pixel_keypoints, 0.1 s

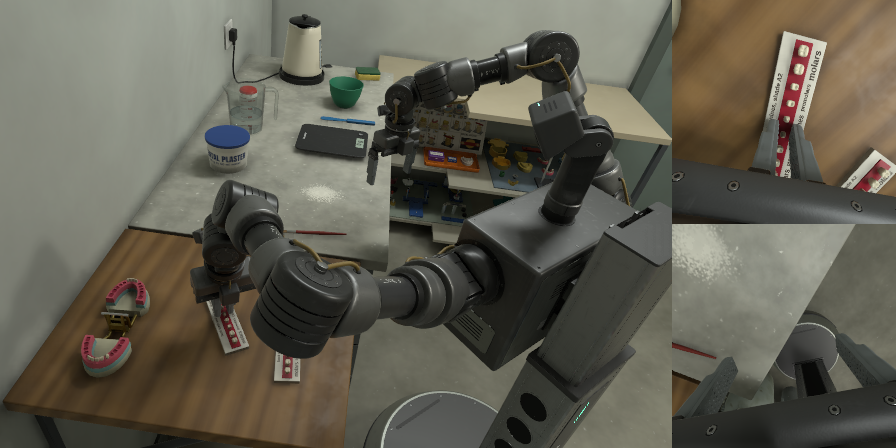R 134 -127 1248, -10 78 61, 81 -29 51, 110. L -220 164 969, -18 67 72, 90 -19 40, 14. Base. Camera 774, 10 -78 -61

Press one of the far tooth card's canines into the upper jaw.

R560359500 L388568500395620499381626501 B500500500
